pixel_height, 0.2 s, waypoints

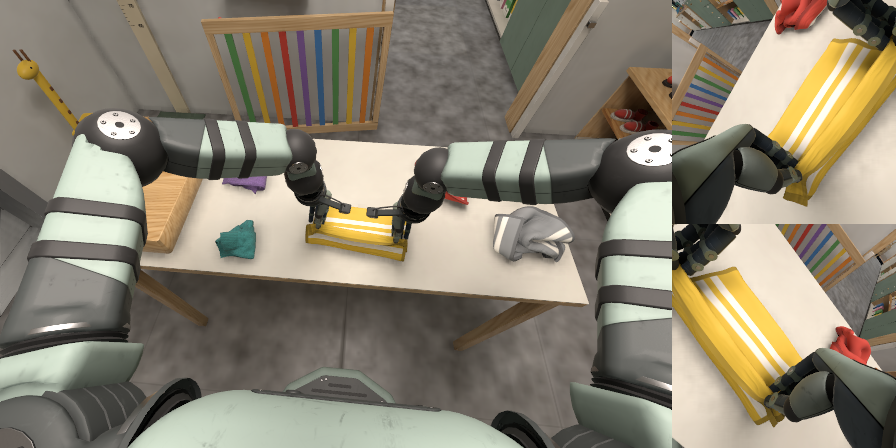R 141 616 350, -5 94 -35, 10 35 93, 0, tips 13 26 105, 18 38 104, 3 37 105, -11 38 102. L -39 615 386, -10 94 -33, -25 -35 -90, 0, tips 12 -29 105, 17 -42 105, 3 -41 107, -11 -39 102. Base. Head 5 58. Camera 685, 0 85 53, 100 0 0

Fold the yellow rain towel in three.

R395232058493500501500t504531486i498484491m502492495r500500500 L320219058494500502500t504467484i499518491m502512493r500500500 B500500500
